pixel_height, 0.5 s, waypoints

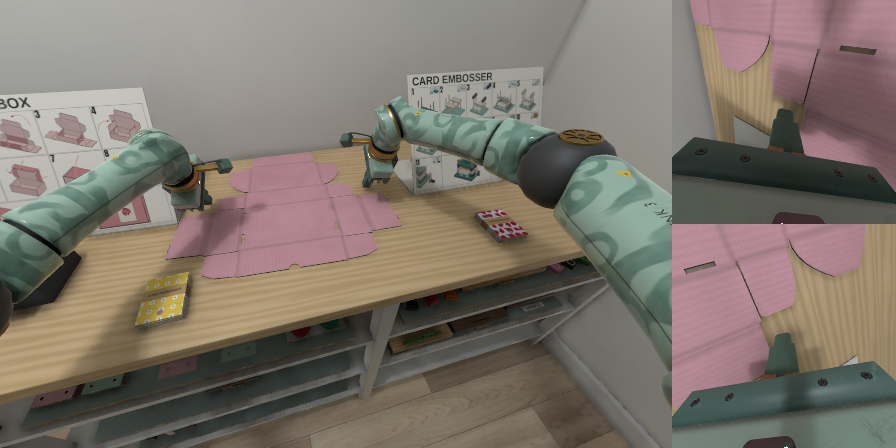R 85 376 586, -16 92 36, -8 -38 92, 0. L -323 372 501, -12 84 53, 10 54 -83, 0. Base. Head -16 42. Camera 407, 0 67 74, 100 0 0

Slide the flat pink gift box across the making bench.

R364183024 L207201025 B500500500 E500500
